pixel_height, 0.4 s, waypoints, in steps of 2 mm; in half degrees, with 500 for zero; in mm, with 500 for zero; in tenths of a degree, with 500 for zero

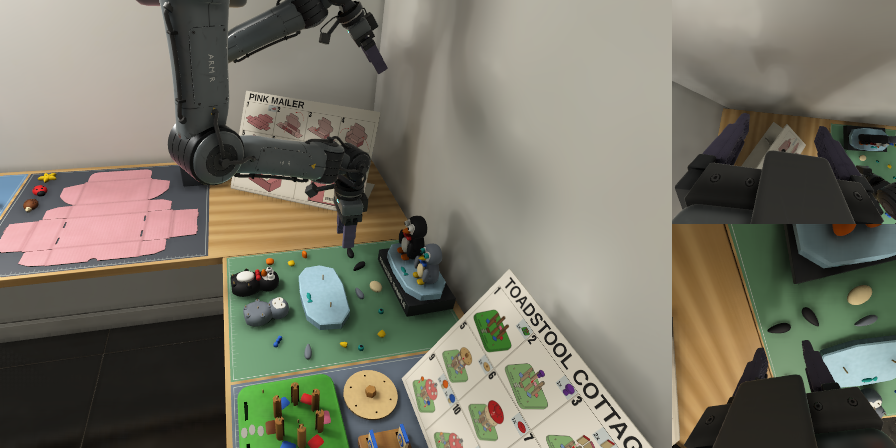R 54 669 868, 0 100 -1, 22 -1 -98, 50. L 124 333 1204, 56 83 9, 15 0 -99, 94. Base. Camera 1514, 3 59 81, 100 -5 0

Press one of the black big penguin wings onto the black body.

R348238415501501500500 L375061590500500500500
